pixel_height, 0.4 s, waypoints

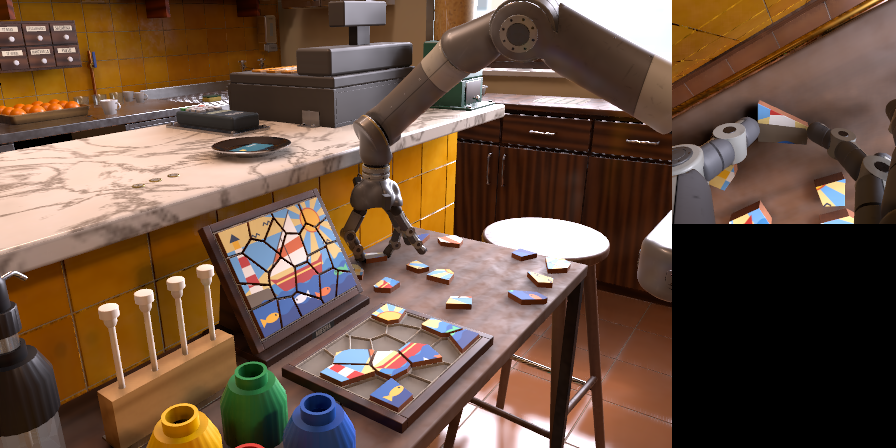R 74 492 1227, -2 100 5, 94 0 35, 47, tips 0 -37 175, 30 103 172, 0 33 178, -30 106 172. Base. Camera 517, -1 33 94, 100 3 0

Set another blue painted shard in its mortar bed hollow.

R378241047500499499485t500506499i500492503m500492499r500502499
